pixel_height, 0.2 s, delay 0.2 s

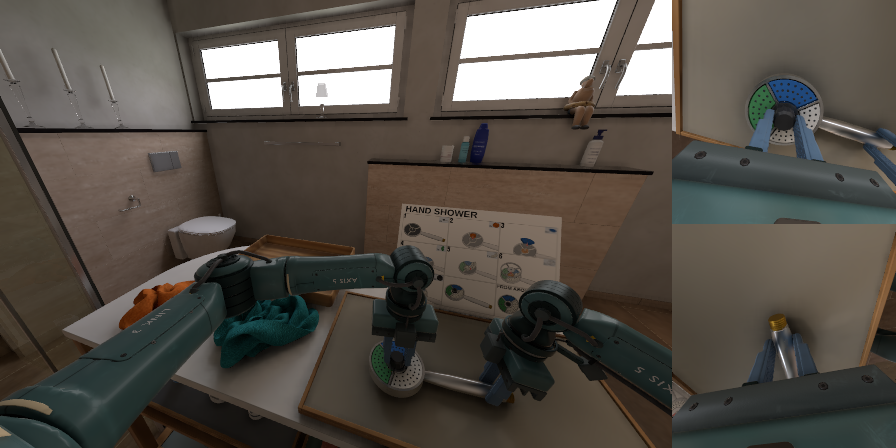R 291 446 272, -14 99 4, -26 0 -97, 26. L 124 420 316, 0 100 -1, 99 0 -15, 29. Base. Camera 481, 0 38 92, 100 0 0

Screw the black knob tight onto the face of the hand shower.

R489387035500500500496 L396355063500607499498 B500500500
